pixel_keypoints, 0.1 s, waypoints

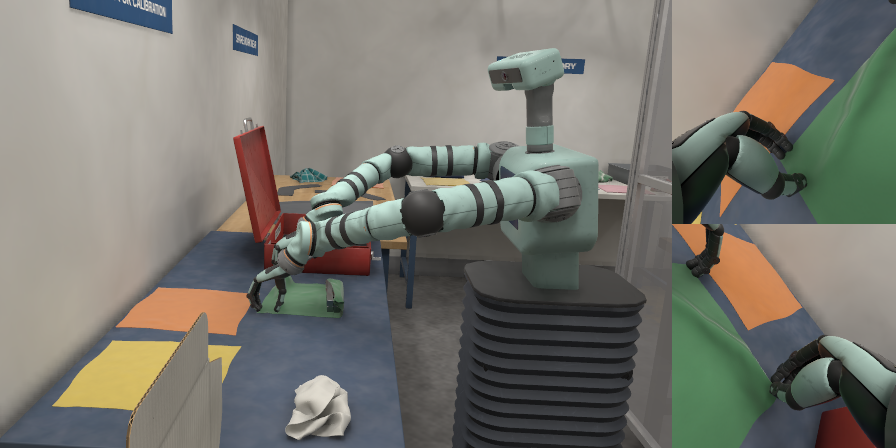R -133 125 1599, -8 97 22, -99 -5 -12, 0, tips 13 37 102, 18 47 104, 4 45 104. L -159 192 1416, -6 97 23, 98 10 -16, 29, tips 12 -19 104, 18 -60 105, 3 -60 105. Base. Camera 528, 4 -97 -23

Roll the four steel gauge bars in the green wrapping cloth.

R451503500453569500445569500t501504498i499496499m500500499 L433548500441623501424620500t501498501i500500500m500500500 B500500500
